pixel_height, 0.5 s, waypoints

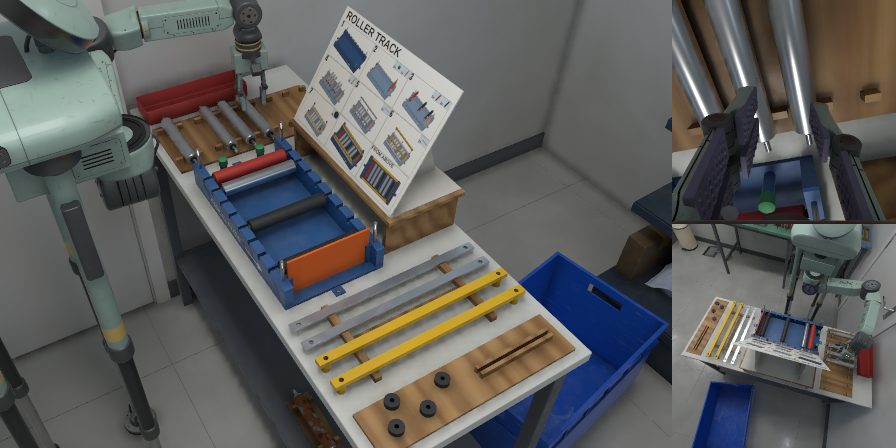R -204 971 1505, 0 100 0, 95 0 32, 40. Base. Camera 1076, 1 68 73, 100 -1 0

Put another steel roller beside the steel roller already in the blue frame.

R252100073501476500500 B500500500
